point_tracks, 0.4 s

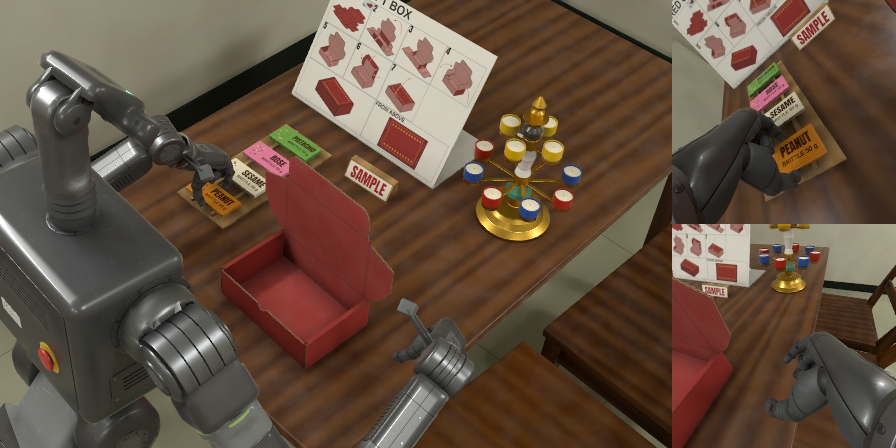R 133 206 1751, -48 26 84, 70 -46 55, 38, tips 16 10 124, 15 84 125, 7 44 74, -10 41 66, -22 39 60. L -244 -62 2049, -5 69 72, -69 50 -52, 30, tips 15 -16 124, 15 -77 125, 6 -44 73, -10 -40 65, -21 -39 59. Base. Camera 1468, 5 -69 -72
0: (453.5, 331.3, 1.651)
1: (401.5, 352.6, 1.735)
2: (424.2, 334.8, 1.767)
3: (0.016, 0.010, 0.124)
4: (0.015, 0.084, 0.125)
5: (0.007, 0.044, 0.074)
6: (-0.010, 0.041, 0.066)
7: (-0.022, 0.039, 0.060)
10: (210.0, 147.2, 1.962)
11: (203.2, 198.0, 2.036)
12: (221.8, 185.9, 2.062)
13: (0.015, -0.016, 0.124)
14: (0.015, -0.077, 0.125)
15: (0.006, -0.044, 0.073)
16: (-0.010, -0.040, 0.065)
17: (-0.021, -0.039, 0.059)
base: (0.000, 0.000, 0.000)

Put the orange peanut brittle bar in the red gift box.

0: (453.5, 331.3, 1.651)
1: (401.5, 352.6, 1.735)
2: (424.2, 334.7, 1.767)
5: (0.007, 0.044, 0.075)
10: (209.6, 134.8, 1.916)
11: (204.0, 186.1, 1.991)
12: (217.2, 178.3, 2.009)
13: (0.016, -0.029, 0.122)
14: (0.016, -0.065, 0.123)
15: (0.006, -0.044, 0.069)
16: (-0.010, -0.040, 0.061)
17: (-0.021, -0.040, 0.055)
